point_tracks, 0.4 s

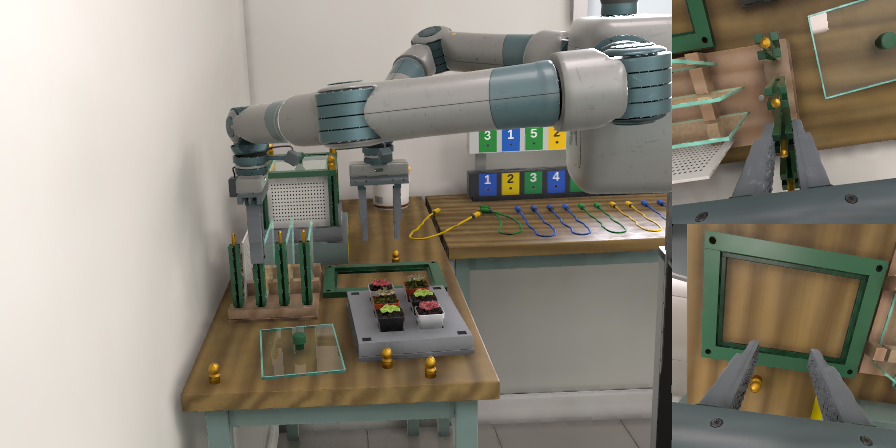R 102 23 1835, 5 97 25, -100 5 2, 60. L -155 62 1609, 5 97 25, -2 25 -97, 20. Base. Camera 586, -5 -97 -25
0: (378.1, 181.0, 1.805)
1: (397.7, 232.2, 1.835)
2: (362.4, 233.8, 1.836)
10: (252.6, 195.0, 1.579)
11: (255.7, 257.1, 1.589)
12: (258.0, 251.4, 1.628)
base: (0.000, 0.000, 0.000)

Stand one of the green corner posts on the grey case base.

10: (250.8, 166.6, 1.565)
11: (254.5, 228.1, 1.585)
12: (255.6, 225.6, 1.604)
